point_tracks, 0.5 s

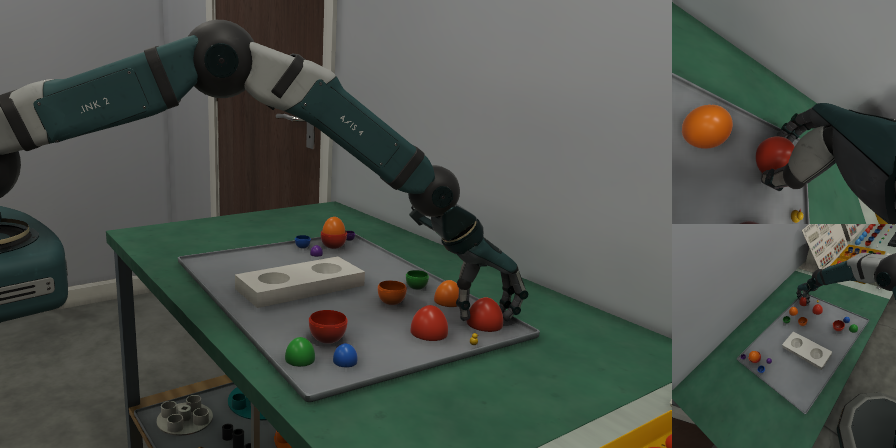R 246 143 1009, -4 96 28, 98 -2 20, 52, tips 15 12 124, 24 78 126, 6 80 125. Base. Camera 440, 3 -96 -28
0: (493.0, 240.5, 0.976)
1: (464.5, 311.3, 1.002)
2: (505.5, 309.1, 1.016)
3: (0.015, 0.012, 0.124)
4: (0.024, 0.078, 0.126)
5: (0.006, 0.080, 0.125)
base: (0.000, 0.000, 0.000)

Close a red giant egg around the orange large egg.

0: (493.4, 233.5, 0.973)
1: (470.1, 304.4, 1.001)
2: (500.5, 302.8, 1.012)
3: (0.016, 0.025, 0.123)
4: (0.023, 0.073, 0.125)
5: (0.006, 0.073, 0.124)
